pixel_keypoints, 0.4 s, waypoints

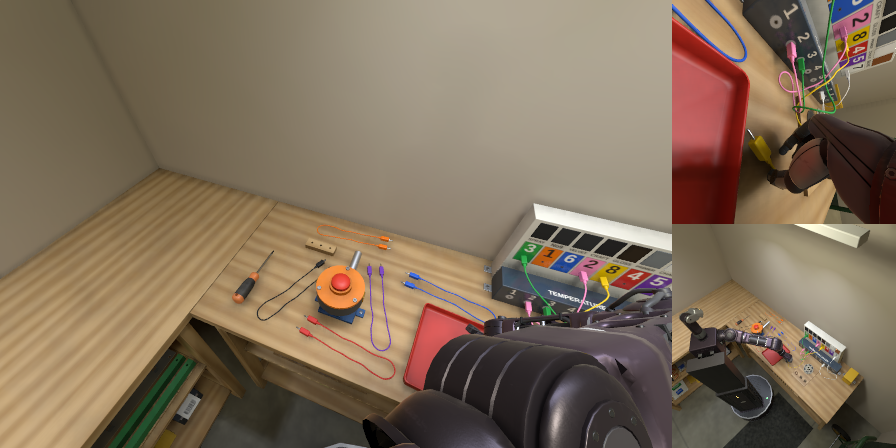R 437 353 655, 16 91 39, 91 -29 29, 13, tips 13 22 104, 13 57 105, 6 37 63, -8 34 55, -18 32 50. Base. Head -37 46. Camera 727, 1 -69 -72

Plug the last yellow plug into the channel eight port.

R727620320711697331723684337t500499500i500500500m500501499r500500500l500500500 B500500500
